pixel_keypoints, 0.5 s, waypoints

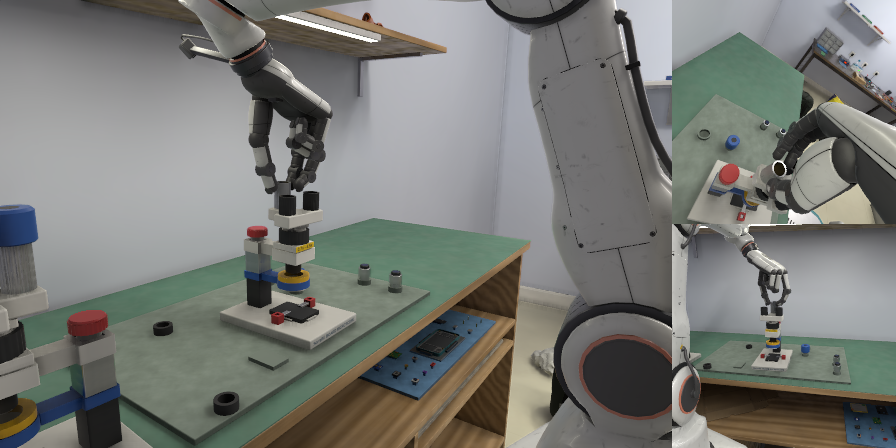R -87 -74 802, -3 97 23, 70 -14 70, 28, tips 23 41 177, 34 91 178, 9 89 177, -14 61 80, -31 59 72. Base. Camera 359, 1 -98 -21

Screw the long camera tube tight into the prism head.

R449323499448435488448429510t499500500i500501500m500502501r500496508l500497509 B500500500
